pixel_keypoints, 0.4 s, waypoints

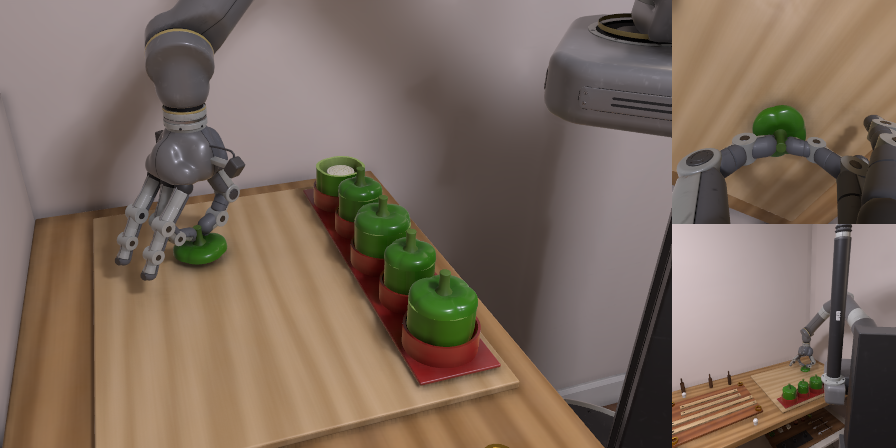R -211 18 1014, -2 88 47, -63 35 -69, 8, tips 0 -21 157, 30 108 169, 0 11 160, -30 107 170. Base. Camera 569, -1 -87 -50

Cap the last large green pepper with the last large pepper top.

R381356506391464503382470509t500504498i500487507m500493497r500490505 B501500501
